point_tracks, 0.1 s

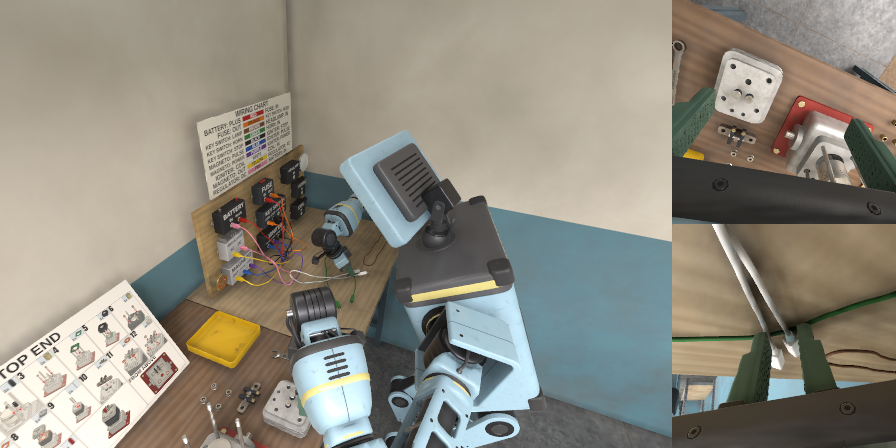R 58 186 1336, 49 65 59, -31 -50 81, 23. L -49 326 696, -4 86 52, -19 50 -84, 110. Base. Camera 870, 4 -85 -52
0: (335.0, 252.0, 1.266)
1: (351.7, 273.4, 1.319)
2: (347.9, 266.7, 1.354)
10: (311.6, 341.9, 0.634)
11: (302.8, 411.7, 0.641)
12: (318.8, 354.9, 0.751)
base: (0.000, 0.000, 0.000)

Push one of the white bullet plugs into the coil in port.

0: (334.1, 252.7, 1.265)
1: (351.7, 273.4, 1.319)
2: (347.8, 266.7, 1.354)
10: (311.6, 341.9, 0.634)
11: (302.8, 411.7, 0.642)
12: (318.9, 354.9, 0.751)
